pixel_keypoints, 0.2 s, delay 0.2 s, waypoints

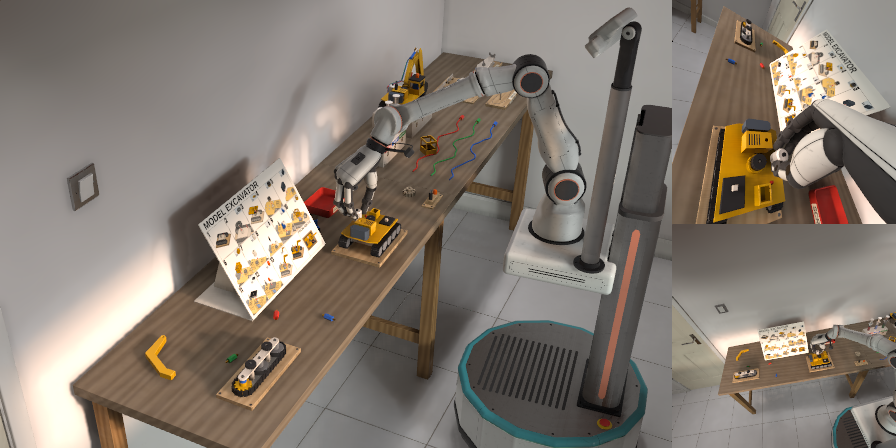R 64 -40 2601, 1 85 53, -85 29 -44, 18, tips 21 45 177, 34 83 178, 9 85 177, -15 61 79, -31 59 72. Base. Camera 1447, 0 -85 -53

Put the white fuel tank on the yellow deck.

R520433502523482501517486504t503519495i499490497m500492497r500500500l501499501 B500500500
